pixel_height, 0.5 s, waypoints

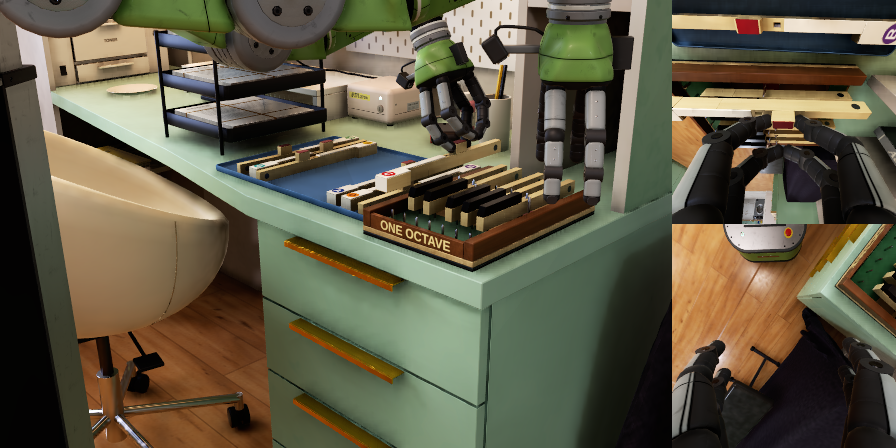R 232 231 765, 0 100 0, 19 0 98, 126, tips 18 -74 147, 18 74 147, -18 74 147, -18 -74 147. L 191 291 1145, 31 89 -33, 73 0 68, 20, tips 19 17 147, 18 -20 147, -18 -6 142, -18 6 142. Base. Camera 407, -1 35 94, 100 3 0

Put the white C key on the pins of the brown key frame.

R564168176500500500500 L466146100498500499485t500488495i500519493m500504498r500496498 B500500500
